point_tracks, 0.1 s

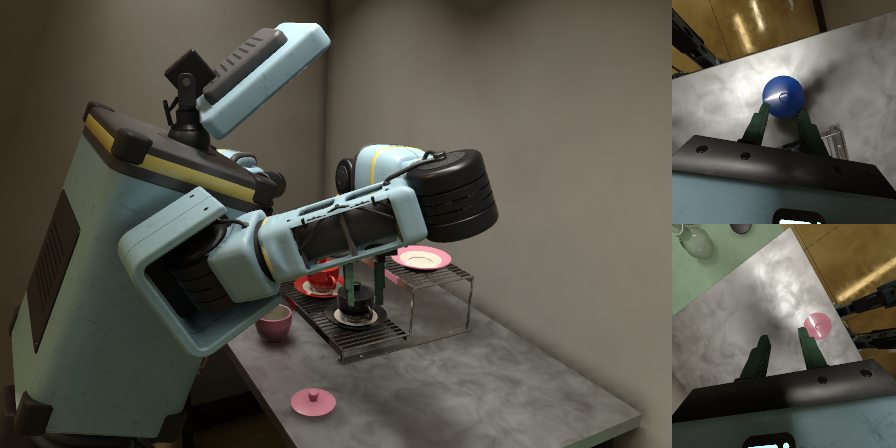R 49 130 1007, 3 100 -2, -99 3 -16, 40. L -245 88 1504, -37 88 30, 3 -31 95, 40. Base. Camera 666, 3 -95 -32
0: (361.4, 228.6, 1.009)
1: (380.5, 297.3, 1.012)
2: (346.6, 298.9, 1.003)
10: (255.3, 216.2, 1.468)
11: (241.9, 253.1, 1.533)
12: (237.6, 261.5, 1.476)
base: (0.000, 0.000, 0.000)

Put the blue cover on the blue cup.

0: (361.4, 228.4, 1.010)
1: (380.4, 297.1, 1.012)
2: (346.6, 298.7, 1.003)
10: (254.8, 217.2, 1.470)
11: (241.4, 254.0, 1.534)
12: (237.1, 262.6, 1.477)
